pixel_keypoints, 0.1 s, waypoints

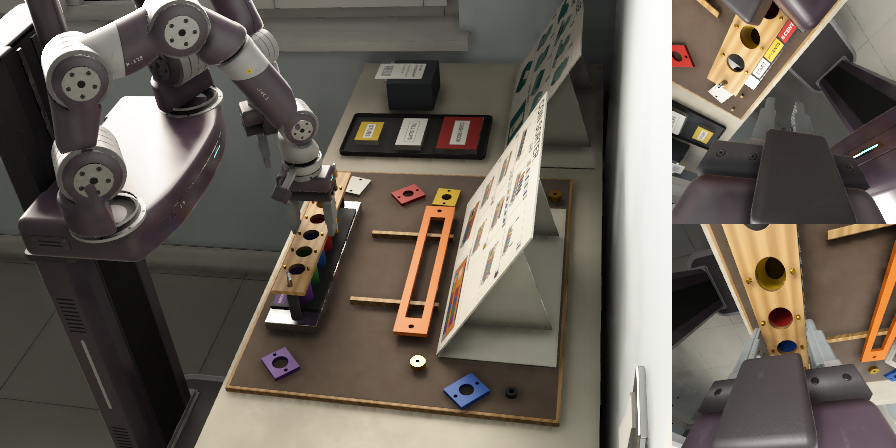R -40 3 1603, 13 79 60, 96 5 -26, 58. L -114 -126 1655, 12 79 60, -95 26 -15, 26. Base. Camera 1071, -12 -79 -60

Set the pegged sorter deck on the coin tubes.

R468421500454500501499503499 L429319500428405500451395500 B500500500
